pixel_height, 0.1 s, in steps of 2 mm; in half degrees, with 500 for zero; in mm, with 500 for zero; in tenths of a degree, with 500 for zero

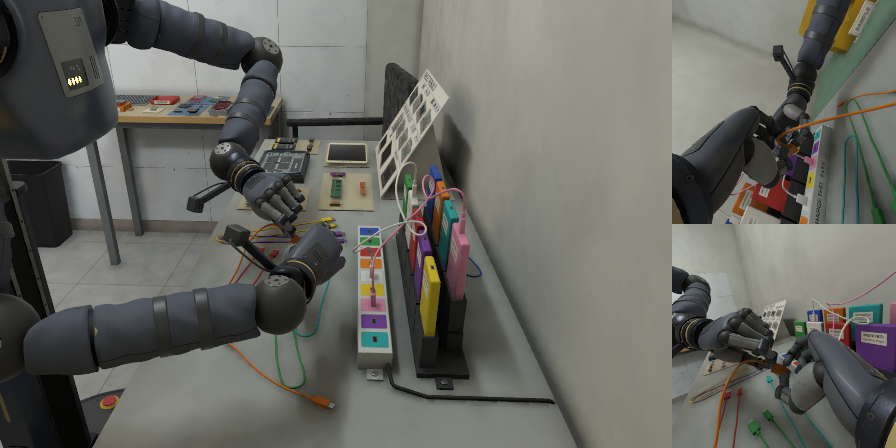R -55 408 755, -26 48 84, 73 -47 50, 4, tips 16 34 106, 18 61 108, 6 45 63, -10 43 56, -22 42 51. L -63 392 757, 68 65 -34, -13 57 81, 0, tips 17 -38 106, 19 -53 108, 6 -43 65, -9 -40 58, -21 -40 53. Base. Camera 1265, 0 44 90, 100 -1 0

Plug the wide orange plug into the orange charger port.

R300245429500500500496t501504498i500496498m500499501r500500500l500500500 L296236436500500500501t504476483i505523481m500499498r500499499l500500499 B500500500
